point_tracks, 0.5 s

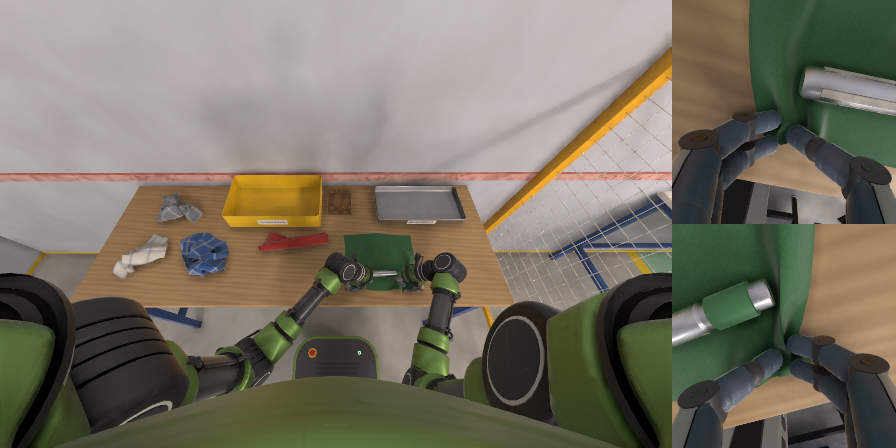R 276 238 872, 2 53 85, 97 18 -13, 4, tips 0 -10 143, 12 11 145, -12 11 145. L 82 240 871, -1 53 85, 99 -12 9, 6, tips 0 11 143, 12 -12 145, -12 -12 145. Base. Head 0 58. Camera 881, 0 -53 -85
0: (414.5, 273.8, 0.770)
1: (402.6, 283.5, 0.874)
2: (408.9, 284.9, 0.870)
3: (0.000, -0.010, 0.143)
4: (0.012, 0.011, 0.145)
5: (-0.012, 0.011, 0.145)
10: (359.2, 274.4, 0.769)
11: (359.2, 284.2, 0.872)
12: (352.8, 285.1, 0.870)
13: (0.000, 0.011, 0.143)
14: (0.012, -0.012, 0.145)
15: (-0.012, -0.012, 0.145)
base: (0.000, 0.000, 0.000)
head: (-0.001, 1.014)

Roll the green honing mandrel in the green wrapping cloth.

0: (413.1, 273.6, 0.773)
1: (401.9, 283.5, 0.876)
2: (407.1, 284.6, 0.874)
3: (0.000, 0.014, 0.129)
4: (0.012, -0.009, 0.136)
5: (-0.012, -0.010, 0.136)
10: (360.4, 274.5, 0.773)
11: (359.5, 284.4, 0.875)
12: (354.5, 285.2, 0.873)
13: (0.000, -0.013, 0.130)
14: (0.012, 0.010, 0.136)
15: (-0.012, 0.008, 0.136)
